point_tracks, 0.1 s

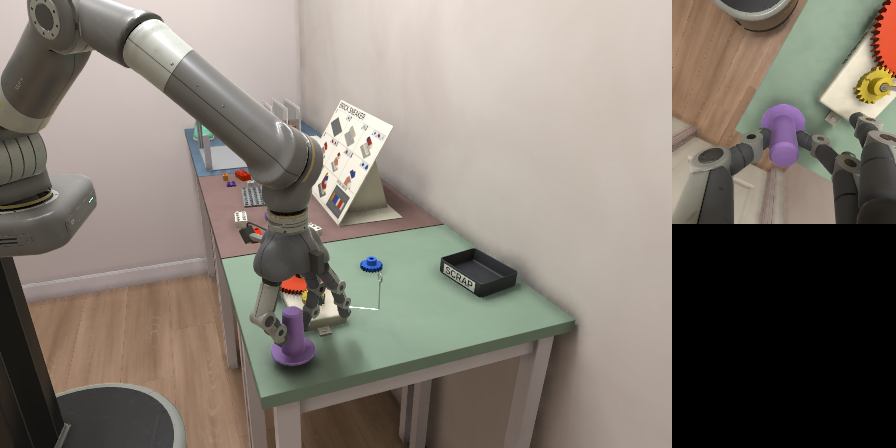R -70 164 779, 0 91 41, 65 -31 69, 27, tips 0 -27 175, 30 94 177, 0 24 177, -30 94 177. Base. Camera 535, 0 -91 -41
0: (288.9, 258.8, 0.730)
1: (281.2, 331.2, 0.763)
2: (302.1, 317.9, 0.795)
3: (0.000, -0.027, 0.175)
4: (0.030, 0.094, 0.177)
5: (0.000, 0.024, 0.177)
6: (-0.030, 0.094, 0.177)
base: (0.000, 0.000, 0.000)

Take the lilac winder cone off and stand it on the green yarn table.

0: (289.1, 265.3, 0.735)
1: (284.8, 334.9, 0.772)
2: (299.2, 325.5, 0.795)
3: (0.000, 0.002, 0.163)
5: (0.000, -0.020, 0.154)
